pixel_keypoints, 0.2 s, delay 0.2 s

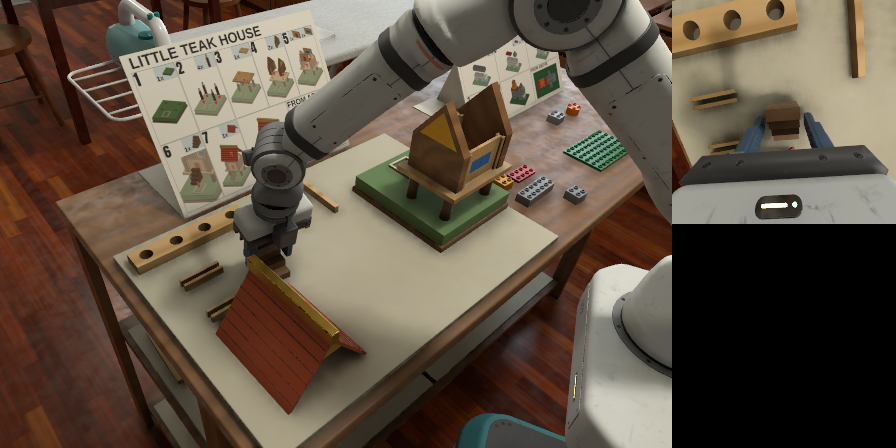R -110 51 858, -16 63 76, 82 -35 46, 56. Base. Camera 651, 5 -75 -66

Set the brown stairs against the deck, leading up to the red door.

R439483510413565509453539508 B500500500
